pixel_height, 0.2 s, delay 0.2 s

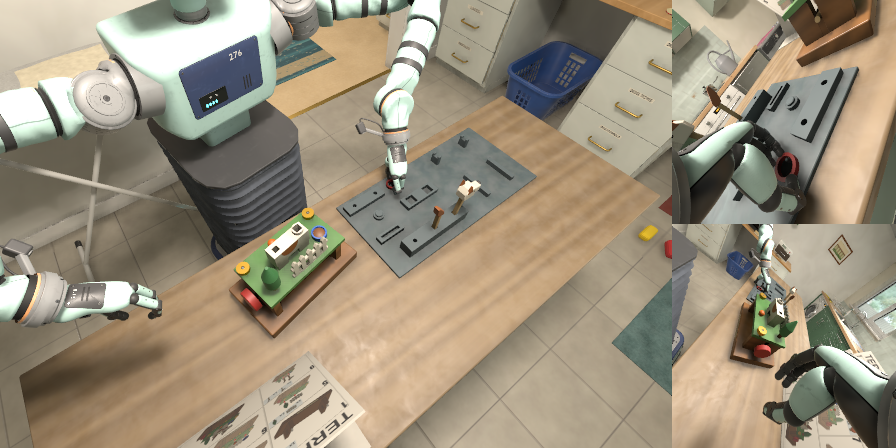R -311 510 172, 0 100 0, 98 0 20, 29, tips 12 18 104, 20 60 105, 5 60 105. L 135 692 564, 0 100 0, -23 0 97, 17, tips 14 -18 90, 15 -57 91, 5 -37 60. Base. Camera 699, -1 84 54, 100 1 0

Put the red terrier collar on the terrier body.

R136311189t500500500i500500500m500500500 L392181026500500500485t501496499i501506499m500500495 B500500500
